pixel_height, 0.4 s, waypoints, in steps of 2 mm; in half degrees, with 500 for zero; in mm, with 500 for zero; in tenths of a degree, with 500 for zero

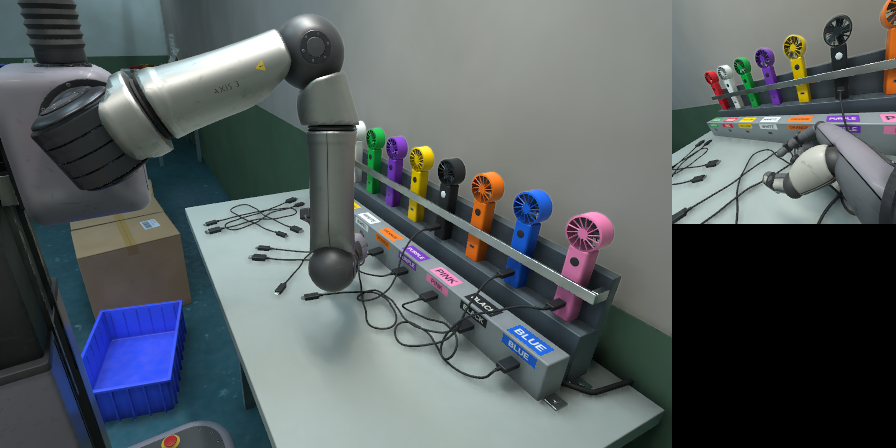R 0 380 704, -45 43 78, 87 0 50, 14, tips 12 20 104, 13 58 105, 6 36 62, -8 34 56. Base. Camera 1269, 0 43 90, 100 -1 0

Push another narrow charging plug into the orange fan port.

R326251442494437493501t500500500i500500500m500500500r500500500
